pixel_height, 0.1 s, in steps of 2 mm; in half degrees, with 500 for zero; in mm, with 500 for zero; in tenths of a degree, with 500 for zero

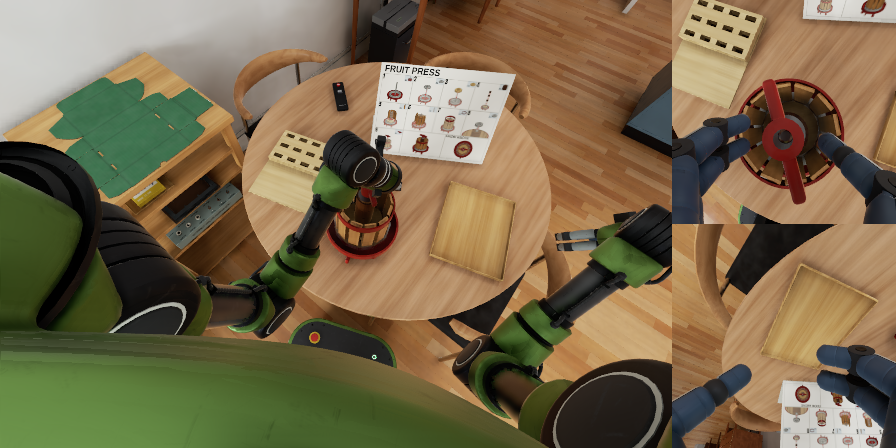R 552 621 251, -4 95 32, -100 -1 -10, 52, tips 0 -35 132, 12 34 133, -12 34 133. L 82 607 391, -6 91 41, 99 11 -11, 60, tips 0 39 145, 12 -38 147, -12 -37 147. Base. Camera 1619, 0 90 43, 100 0 0

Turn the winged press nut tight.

R576239499500500500501t500500500i500501500m500500500 L369183509503501512516t500508500i500492500m500492500 B500500500
